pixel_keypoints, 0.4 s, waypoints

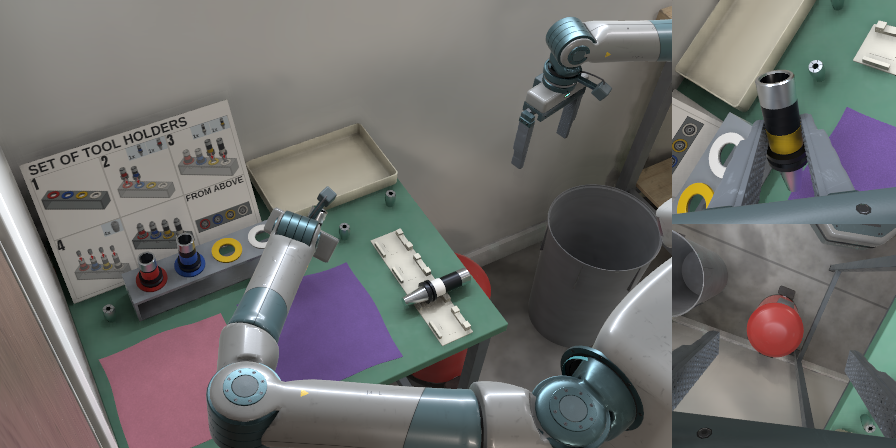R 418 -160 1646, -1 64 77, -77 49 -42, 128. L -55 19 1594, 4 0 100, 89 46 -4, 34. Base. Camera 1366, 1 -64 -77

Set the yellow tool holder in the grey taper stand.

R715315500 L417563473433524471410520467 B500500500
